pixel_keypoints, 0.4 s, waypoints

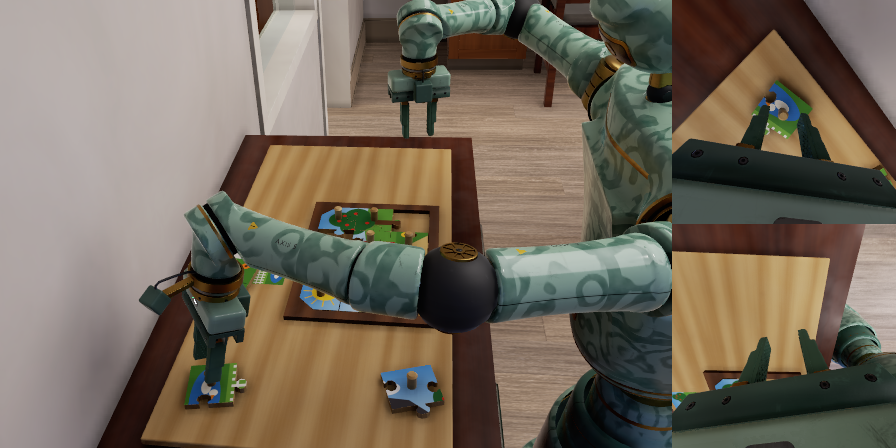R 162 -186 1359, 5 82 57, 99 -12 8, 38. L -173 186 928, -16 86 48, -46 -50 74, 38. Base. Camera 1655, -5 -82 -57

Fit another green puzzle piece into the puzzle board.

R581272500566361500595356500 L380617516367702514380744515 B500500500
